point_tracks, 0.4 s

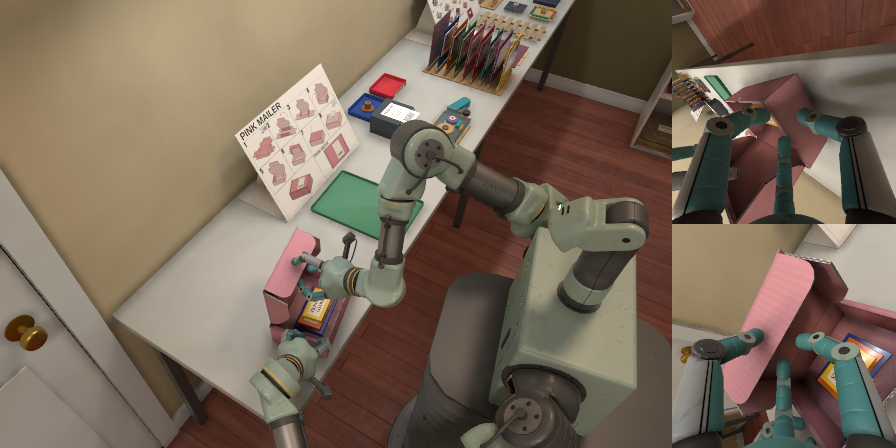R -72 111 1149, -71 -6 70, 48 70 54, 38, tips 0 -34 147, 20 13 147, -21 11 146. L -60 277 1134, 21 -6 98, -19 98 11, 36, tips 0 26 147, 23 -13 147, -23 -13 147. Base. Camera 1105, 0 -66 -75
0: (341.3, 278.1, 1.065)
1: (297.2, 262.9, 1.133)
2: (310.1, 279.2, 1.164)
3: (0.000, -0.034, 0.147)
4: (0.020, 0.013, 0.147)
5: (-0.021, 0.011, 0.146)
10: (293.1, 362.3, 1.017)
11: (306.3, 356.2, 1.137)
12: (310.9, 332.9, 1.131)
13: (0.000, 0.026, 0.147)
14: (0.023, -0.013, 0.147)
15: (-0.023, -0.013, 0.147)
base: (0.000, 0.000, 0.000)

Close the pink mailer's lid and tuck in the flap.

0: (340.6, 278.9, 1.067)
1: (293.0, 260.1, 1.129)
2: (315.4, 286.3, 1.178)
3: (0.000, -0.053, 0.143)
4: (0.036, 0.021, 0.146)
5: (-0.036, 0.021, 0.146)
10: (294.7, 364.0, 1.026)
11: (307.2, 359.6, 1.146)
12: (312.3, 335.2, 1.141)
14: (0.028, 0.008, 0.144)
